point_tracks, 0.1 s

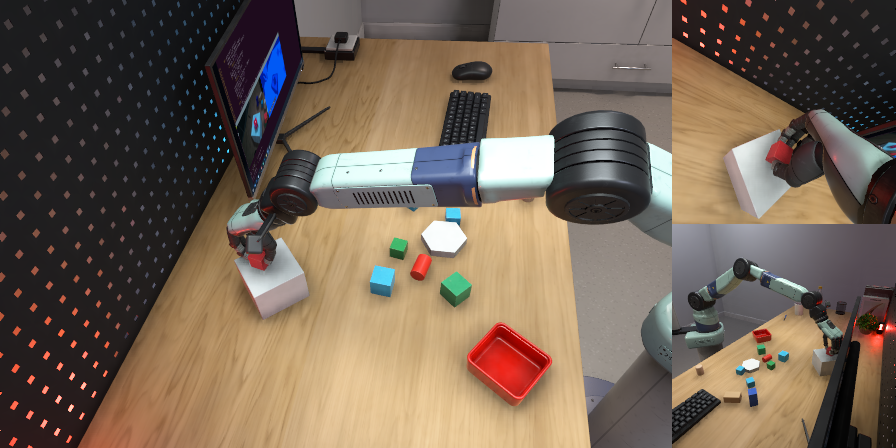R -144 57 886, 9 65 75, -91 -26 33, 25, tips 15 27 124, 21 67 125, 4 67 125, -12 61 122, -28 63 109. Camera 804, -9 -65 -75
0: (241.6, 210.3, 0.796)
1: (267.5, 257.6, 0.878)
2: (246.6, 250.8, 0.893)
3: (0.015, 0.027, 0.124)
4: (0.021, 0.067, 0.125)
5: (0.004, 0.067, 0.125)
6: (-0.012, 0.061, 0.122)
7: (-0.028, 0.063, 0.109)

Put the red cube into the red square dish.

0: (258.2, 208.4, 0.769)
1: (279.7, 256.3, 0.854)
2: (264.9, 251.5, 0.864)
3: (0.017, 0.041, 0.119)
4: (0.020, 0.057, 0.123)
5: (0.004, 0.061, 0.124)
6: (-0.012, 0.060, 0.122)
7: (-0.028, 0.064, 0.109)
